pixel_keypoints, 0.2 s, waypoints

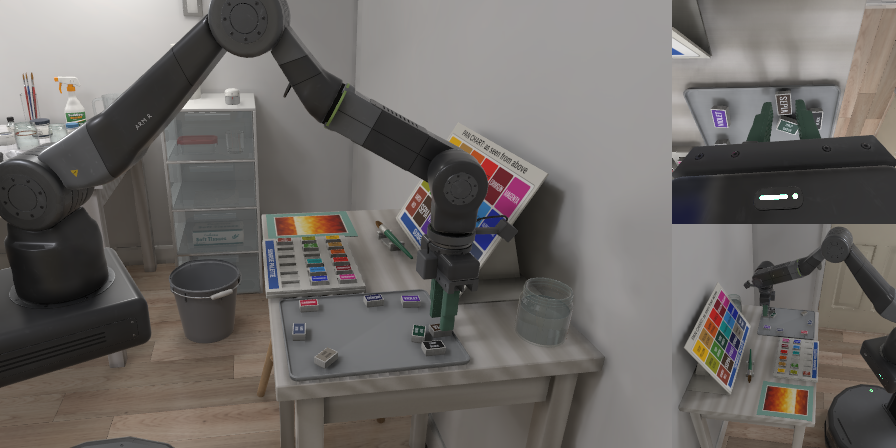R 167 145 839, -2 92 38, 24 38 -90, 28. Base. Camera 1292, 2 -92 -39

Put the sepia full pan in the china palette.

R611542505597632505610656505 B500500500
